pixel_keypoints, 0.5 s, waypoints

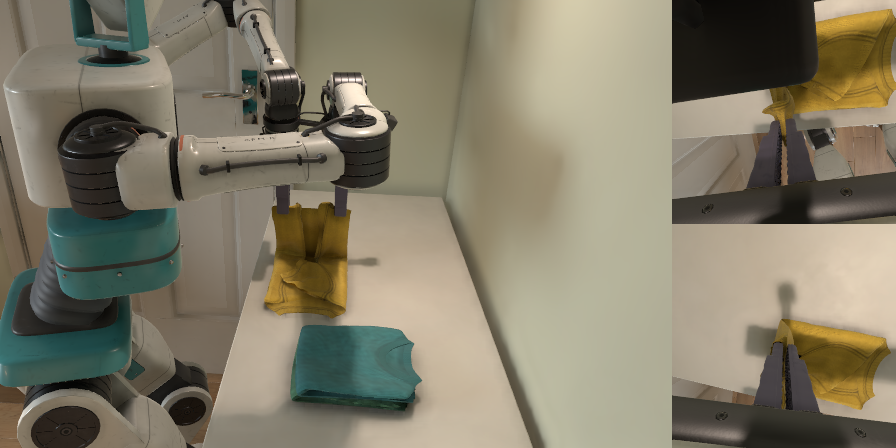R 9 -33 1136, -4 80 60, -3 60 -80, 5. L -109 -38 1137, -4 80 60, -3 59 -80, 7. Base. Camera 630, 5 -89 -45

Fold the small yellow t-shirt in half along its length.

R506425453504495457503504462 L442420453443500462444490458 B500500500
